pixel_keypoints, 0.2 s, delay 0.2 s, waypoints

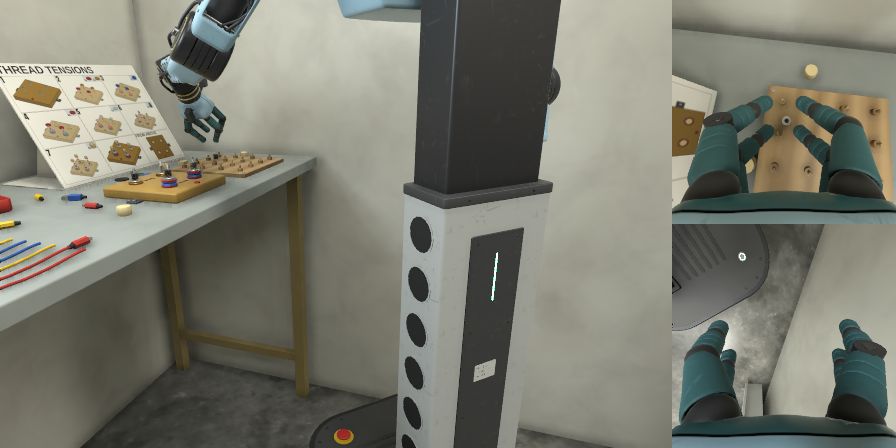R 362 191 1156, -7 86 50, 0 -50 87, 112, tips 19 -66 131, 19 66 131, -19 66 131, -19 -66 131. L -346 -251 1255, 15 53 83, 98 5 -21, 23, tips 19 20 131, 19 -19 131, -19 -19 131, -19 19 131. Base. Camera 1076, -1 -95 -31

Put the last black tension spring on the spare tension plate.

R653552500648636500634586500t500500500i500500500m500500500r500500500 L361325517384374516373372515t500500500m500501500r500500500 B500500499
